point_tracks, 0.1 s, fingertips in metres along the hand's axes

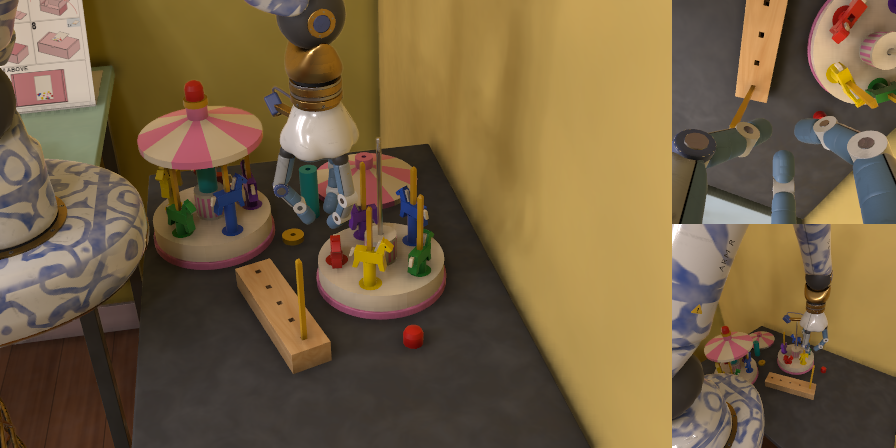R -14 -16 1042, 5 83 55, 99 -13 10, 21, tips 0 -19 147, 16 9 147, -16 9 146. Base. Camera 759, -4 -84 -55
0: (317.4, 122.6, 0.976)
1: (306.8, 212.0, 1.040)
2: (339.7, 207.8, 1.044)
3 thumb: (0.000, -0.019, 0.147)
4 index: (0.016, 0.009, 0.147)
5 middle: (-0.016, 0.009, 0.146)
base: (0.000, 0.000, 0.000)

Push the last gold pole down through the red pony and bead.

0: (296.1, 143.6, 0.959)
1: (286.1, 234.9, 1.019)
2: (318.8, 227.4, 1.030)
3 thumb: (0.000, -0.019, 0.146)
4 index: (0.016, 0.009, 0.146)
5 middle: (-0.017, 0.010, 0.146)
